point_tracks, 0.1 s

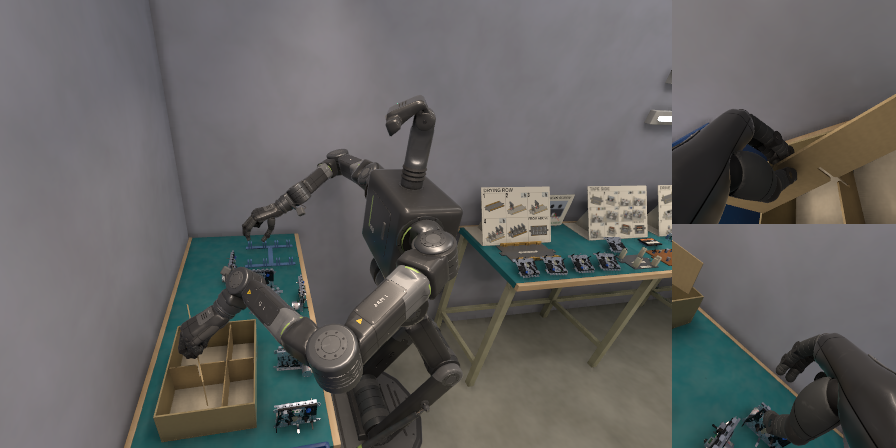R -289 48 1216, -38 86 34, -83 -16 -53, 42, tips 15 18 124, 23 76 125, 6 76 125, -10 40 66, -21 39 59. L -350 318 841, -20 89 42, 83 -7 55, 0, tips 15 -41 124, 24 -51 125, 6 -53 124, -10 -43 56, -22 -41 51. Base. Camera 1686, 8 -86 -50
0: (265.6, 207.3, 1.176)
1: (263.4, 237.5, 1.233)
2: (247.0, 235.2, 1.199)
3: (0.015, 0.018, 0.124)
4: (0.023, 0.076, 0.125)
5: (0.006, 0.076, 0.125)
6: (-0.010, 0.040, 0.066)
7: (-0.021, 0.039, 0.059)
10: (197.2, 312.6, 0.791)
11: (199.9, 348.5, 0.847)
12: (191.5, 350.8, 0.836)
13: (0.015, -0.041, 0.124)
14: (0.024, -0.051, 0.125)
15: (0.006, -0.053, 0.124)
16: (-0.010, -0.043, 0.056)
17: (-0.022, -0.041, 0.051)
base: (0.000, 0.000, 0.000)

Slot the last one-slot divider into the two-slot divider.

0: (265.7, 207.3, 1.176)
1: (263.5, 237.5, 1.233)
2: (247.1, 235.1, 1.199)
4: (0.024, 0.075, 0.125)
10: (198.5, 317.8, 0.799)
11: (201.0, 353.0, 0.855)
12: (192.6, 355.3, 0.844)
13: (0.022, -0.081, 0.098)
14: (0.018, -0.030, 0.114)
15: (0.004, -0.033, 0.112)
16: (-0.011, -0.043, 0.055)
17: (-0.021, -0.041, 0.051)
